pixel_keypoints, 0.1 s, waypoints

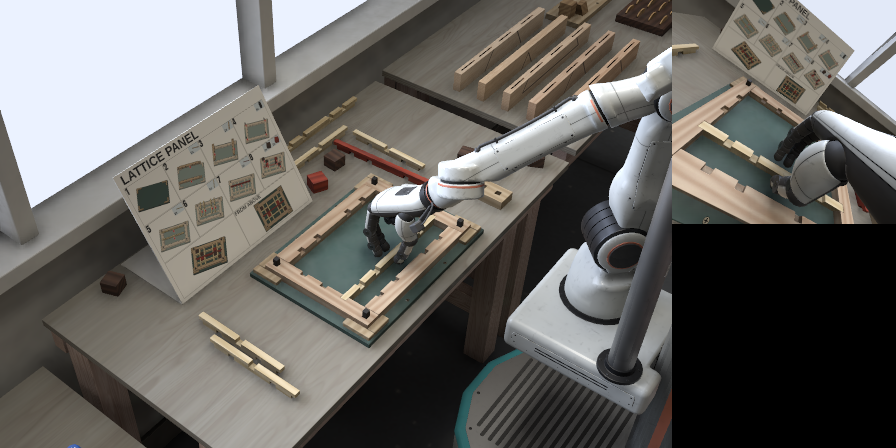R 116 58 1862, -2 74 67, -76 -45 47, 24, tips 21 43 177, 34 89 178, 9 89 178, -14 57 94, -30 55 84. Base. Camera 1318, 0 -74 -67

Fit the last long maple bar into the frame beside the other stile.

R557465492563537492544521494t500500500i500500500m500500500l501500500 B500500500
